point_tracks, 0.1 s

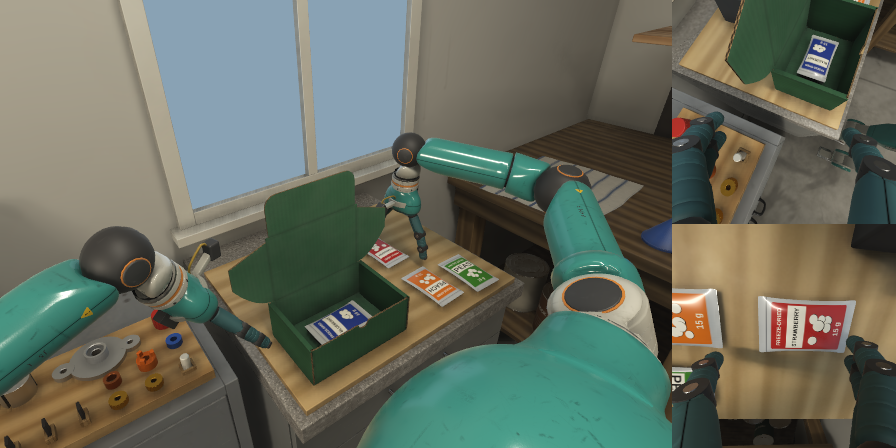R 149 37 1022, -2 82 57, -70 -42 58, 126, tips 0 -75 145, 12 74 147, -12 74 147. L -167 148 650, 28 47 84, 83 31 -45, 126, tips 0 73 145, 12 -71 147, -12 -71 147. Base. Camera 1504, -3 -85 -53
0: (402.4, 195.7, 0.955)
1: (421.7, 252.4, 0.980)
2: (374.3, 225.8, 1.065)
3: (0.000, -0.075, 0.145)
4: (0.012, 0.074, 0.147)
5: (-0.012, 0.074, 0.147)
10: (180.2, 293.8, 0.550)
11: (262.0, 340.4, 0.617)
12: (193.6, 300.7, 0.684)
13: (0.000, 0.073, 0.145)
14: (0.012, -0.071, 0.147)
15: (-0.012, -0.071, 0.147)
base: (0.000, 0.000, 0.000)

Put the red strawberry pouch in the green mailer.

0: (386.4, 198.5, 0.971)
1: (406.8, 255.0, 0.987)
2: (364.2, 229.3, 1.084)
3: (0.000, -0.075, 0.146)
10: (179.8, 294.1, 0.549)
11: (261.8, 340.7, 0.616)
12: (193.4, 300.9, 0.683)
13: (0.000, 0.073, 0.146)
